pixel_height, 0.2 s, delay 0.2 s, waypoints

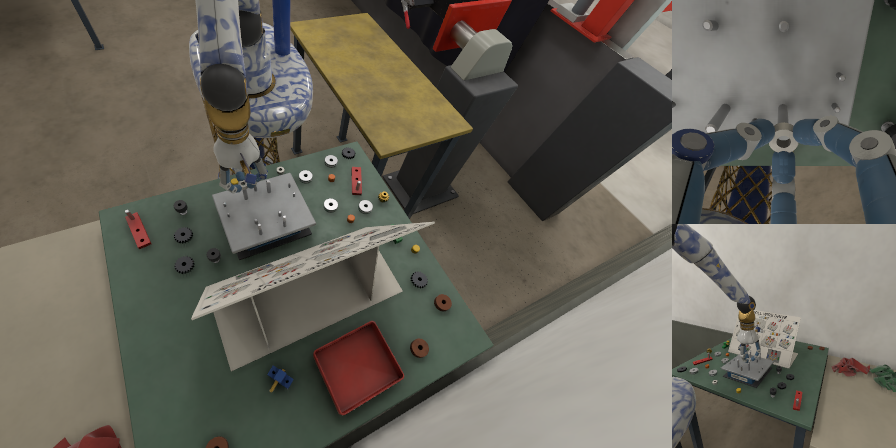R -145 607 464, -1 100 -1, -100 -1 6, 16, tips 0 -16 145, 14 8 145, -14 8 146. Base. Camera 725, 10 85 52, 99 -12 0

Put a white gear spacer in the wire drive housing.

R243186101500499501486t500509496i488493494m512493493 B500500500
